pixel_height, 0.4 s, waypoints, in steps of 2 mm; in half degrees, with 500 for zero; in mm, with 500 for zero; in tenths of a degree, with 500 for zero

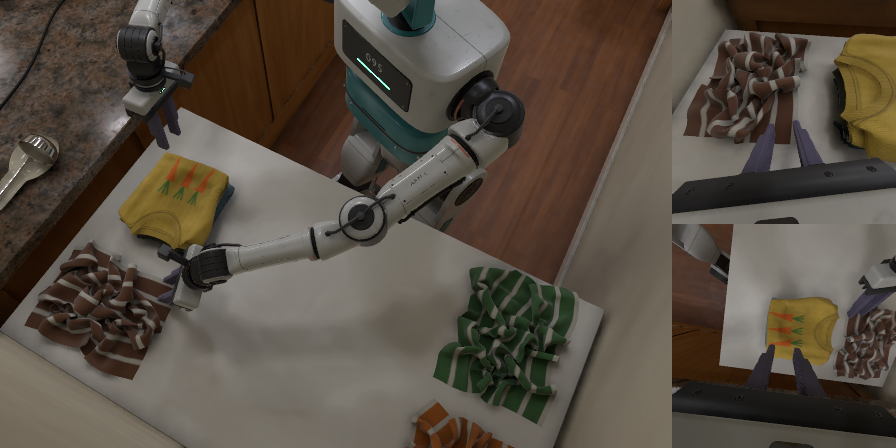R -370 1109 754, -2 99 -10, -43 -10 -90, 34. L -387 1300 468, -58 81 10, 16 -1 99, 34. Base. Camera 2121, 0 90 44, 100 0 0

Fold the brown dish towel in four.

R168135506 L166289409500500500500 B500500500
